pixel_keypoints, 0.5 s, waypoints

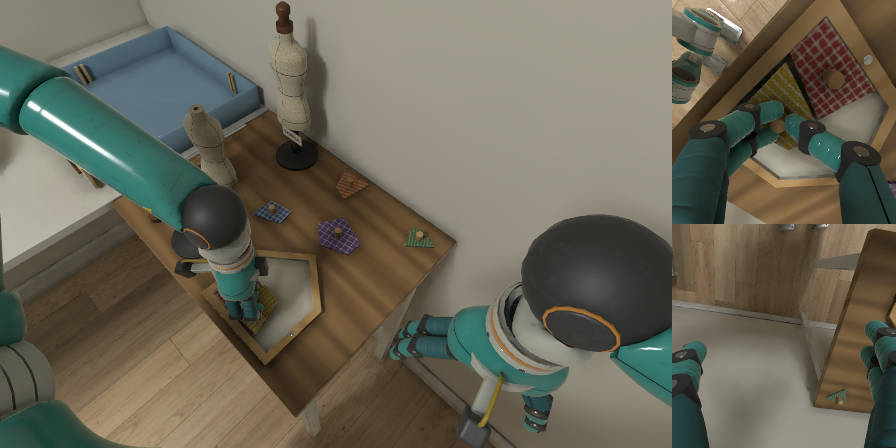R 137 165 390, -2 57 82, -85 -44 29, 126, tips 0 -75 146, 12 74 147, -12 74 147. L -140 126 608, -1 57 82, 0 -82 57, 2, tips 0 9 145, 12 -9 146, -12 -12 146. Base. Camera 1418, 2 -57 -82

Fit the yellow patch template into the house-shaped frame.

R672678501 L400566520417609514415623519t500493497i500504499m500508497 B500500500
